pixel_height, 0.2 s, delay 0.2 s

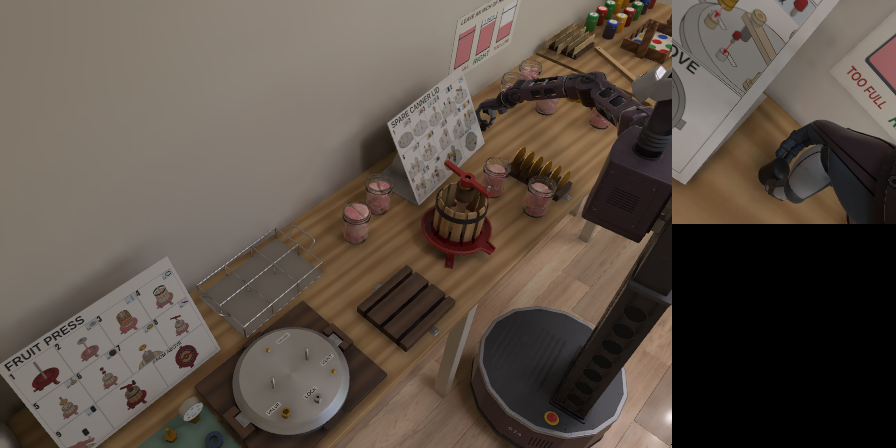R 552 1298 1704, 0 100 0, -71 0 71, 27, tips 13 20 105, 20 59 105, 6 59 105, -8 34 55, -18 33 49. Base. Camera 1331, 0 74 68, 100 0 0

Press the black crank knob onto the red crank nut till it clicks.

R483121033500500500479t500504500i500493500m500493500r500500500l500500500 B500500500
